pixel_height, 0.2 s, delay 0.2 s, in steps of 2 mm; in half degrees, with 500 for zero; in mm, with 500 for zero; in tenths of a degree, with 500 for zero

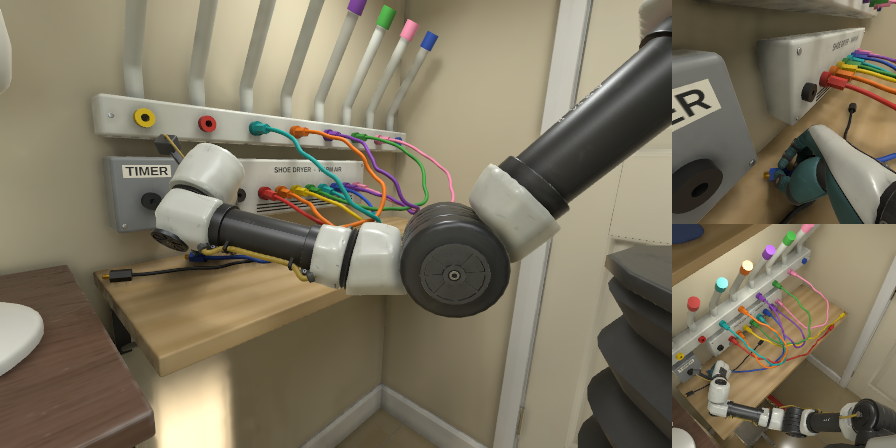R -244 173 571, -58 78 25, 40 0 92, 0, tips 16 40 121, 17 57 123, 7 44 72, -10 40 64, -21 39 58. Base. Camera 979, 1 20 98, 100 -3 0

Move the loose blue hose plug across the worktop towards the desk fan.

R203248402495483502513t498487503i498510503m500500502r500500502l500500501 B500500500
